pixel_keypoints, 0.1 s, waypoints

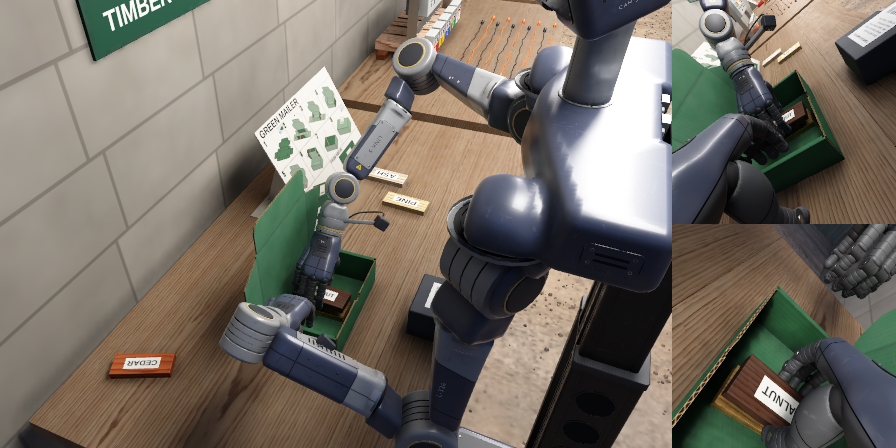R -30 152 1190, -8 76 65, -36 59 -73, 45, tips 14 14 124, 21 75 125, 4 74 126, -13 73 121, -28 70 109. L -66 210 998, 5 66 75, -27 73 -62, 63, tips 15 -8 124, 21 -85 125, 4 -86 125, -13 -86 122, -28 -88 110. Base. Camera 1767, -1 -78 -63

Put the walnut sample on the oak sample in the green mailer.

R489549507490596502481619511t500516498i500496499m500490497r500498500l500501500 L456617500455703498470641501t500500500i500501500m500500500r500500500 B500500500
